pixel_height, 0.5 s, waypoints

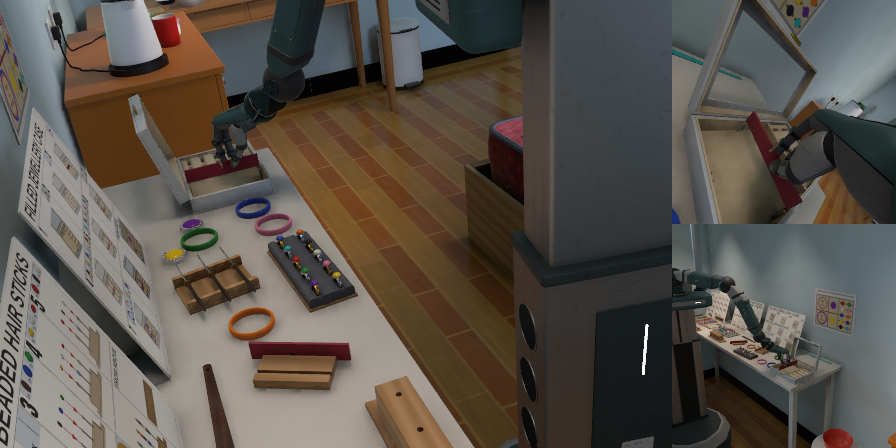R -290 554 1358, -22 97 13, -77 -26 58, 0, tips 16 37 124, 21 59 125, 3 45 126. Base. Camera 615, -7 47 88, 99 14 0

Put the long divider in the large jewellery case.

R231159059500500500500t498514495i500497499m503492495 B500500500
